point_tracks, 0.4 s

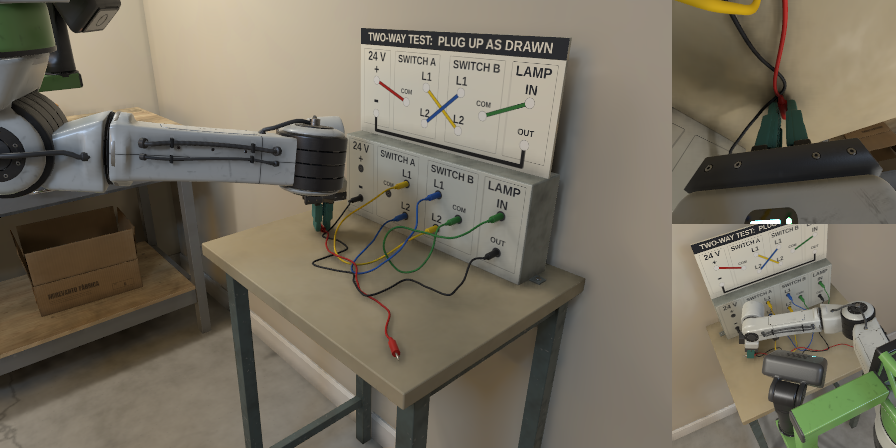R -33 -1 1204, -5 82 58, -95 14 -28, 12. Base. Camera 499, -2 -92 -40
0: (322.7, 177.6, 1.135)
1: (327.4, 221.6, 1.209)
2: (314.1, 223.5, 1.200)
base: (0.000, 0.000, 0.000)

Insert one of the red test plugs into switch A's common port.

0: (322.7, 174.8, 1.131)
1: (325.1, 219.4, 1.203)
2: (316.8, 220.5, 1.198)
